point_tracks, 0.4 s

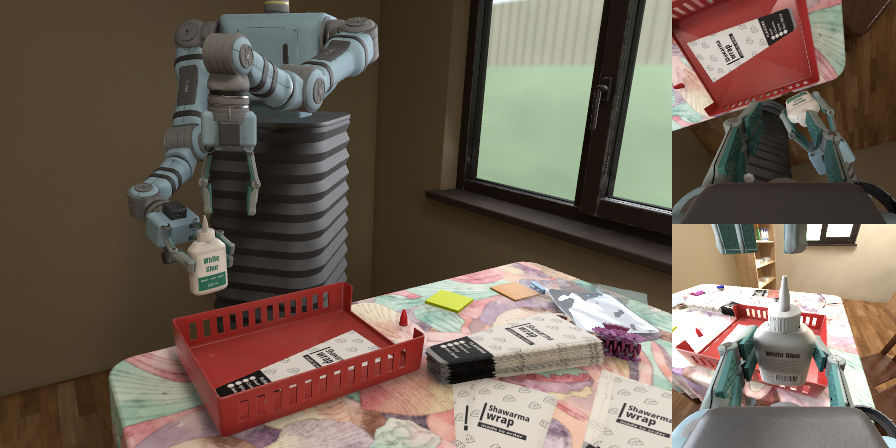R -223 59 885, 69 44 -57, -70 20 -69, 64. L -176 -36 840, -5 96 28, -97 2 -23, 57. Camera 466, 1 -96 -28
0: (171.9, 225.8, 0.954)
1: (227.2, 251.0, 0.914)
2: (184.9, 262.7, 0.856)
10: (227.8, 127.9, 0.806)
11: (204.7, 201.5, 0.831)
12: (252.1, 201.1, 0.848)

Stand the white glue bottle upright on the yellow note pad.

0: (171.9, 225.6, 0.954)
1: (226.2, 251.0, 0.913)
2: (186.0, 262.2, 0.858)
10: (199.2, 132.9, 0.826)
11: (179.7, 205.6, 0.850)
12: (226.5, 203.4, 0.870)
